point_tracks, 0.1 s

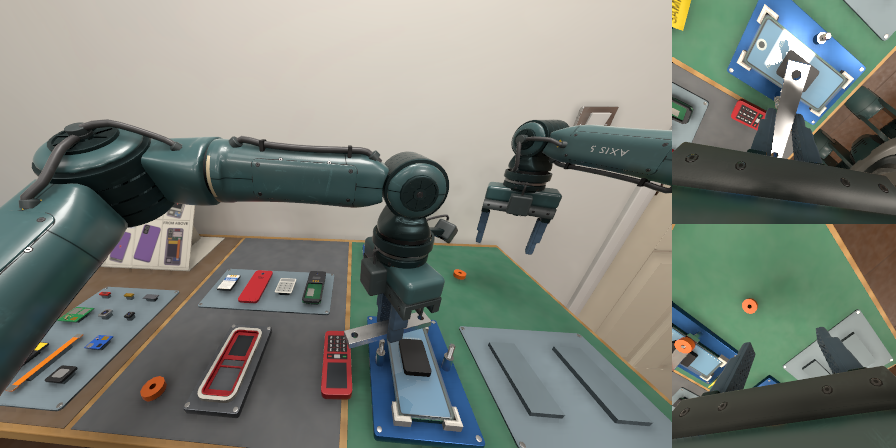R 362 38 484, 1 91 42, 82 23 -52, 78. L 78 146 328, 0 91 42, 29 41 -87, 21. Base. Camera 1208, 0 -90 -43
0: (521.5, 186.5, 0.434)
1: (476.5, 234.9, 0.509)
2: (531.8, 247.3, 0.458)
10: (398.7, 253.5, 0.277)
11: (395.9, 334.9, 0.310)
12: (381.9, 312.5, 0.345)
base: (0.000, 0.000, 0.000)

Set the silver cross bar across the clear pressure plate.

0: (521.5, 186.4, 0.433)
1: (476.5, 234.8, 0.509)
2: (531.8, 247.2, 0.458)
10: (417.4, 251.7, 0.277)
11: (407.1, 327.4, 0.318)
12: (401.5, 316.0, 0.337)
